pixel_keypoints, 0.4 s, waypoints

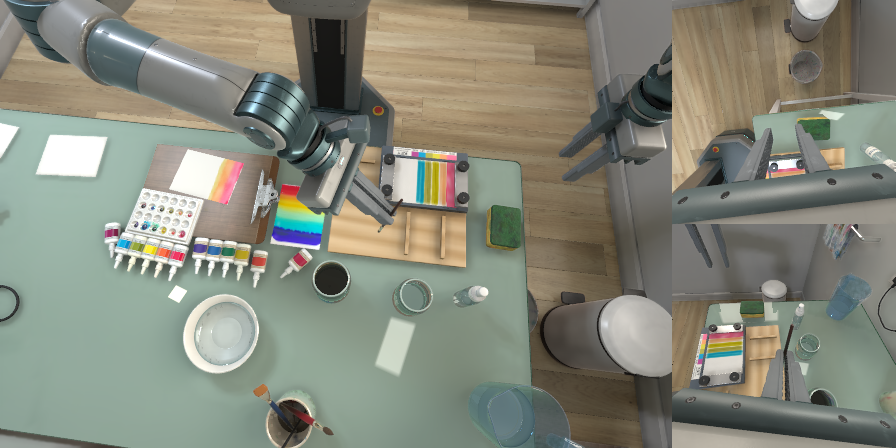R 83 -16 582, 61 45 65, -36 89 -29, 5. L 445 -114 658, 1 32 95, -8 95 -31, 40. Base. Camera 770, -1 -32 -95

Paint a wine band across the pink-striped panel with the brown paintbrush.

R450506471501550473497565476 L780354500 B500500500
